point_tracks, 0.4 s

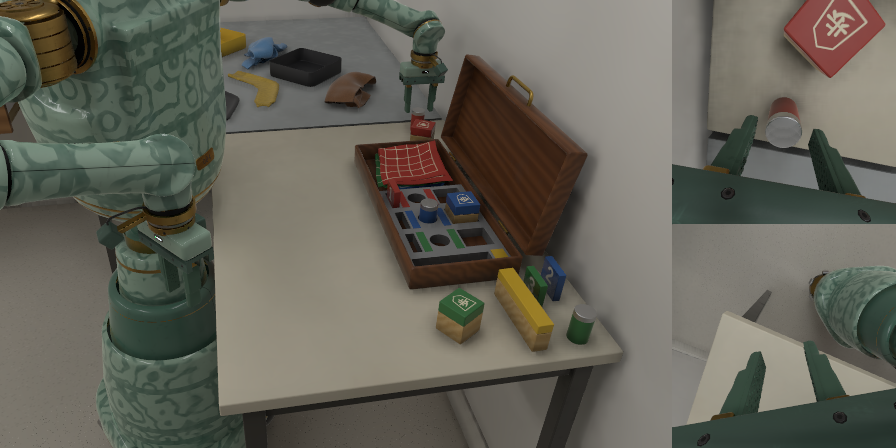R -226 97 907, -2 82 57, -75 -39 54, 40. L 224 -316 1665, -2 82 57, -98 9 -16, 53. Base. Camera 1537, 1 -83 -56
0: (171.0, 221.5, 0.839)
1: (194.5, 298.1, 0.891)
2: (169.4, 280.1, 0.923)
10: (422.2, 62.7, 1.597)
11: (404.9, 106.7, 1.659)
12: (430.8, 105.1, 1.671)
base: (0.000, 0.000, 0.000)

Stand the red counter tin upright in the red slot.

0: (170.9, 221.7, 0.839)
1: (194.4, 298.3, 0.891)
2: (169.3, 280.2, 0.923)
10: (421.1, 72.3, 1.612)
11: (404.0, 115.6, 1.674)
12: (429.8, 113.8, 1.685)
